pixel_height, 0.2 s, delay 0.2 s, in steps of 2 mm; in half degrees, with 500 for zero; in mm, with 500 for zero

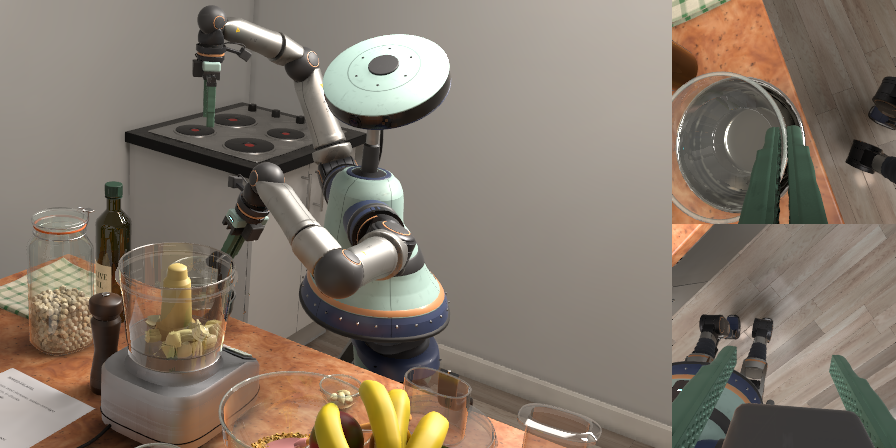R -254 592 2192, 0 100 0, -21 0 98, 80. L -167 799 1822, -36 90 24, 73 11 67, 5. Camera 1901, 3 36 93, 100 -8 0

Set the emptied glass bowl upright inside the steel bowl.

R208116655 L222277532512500487495
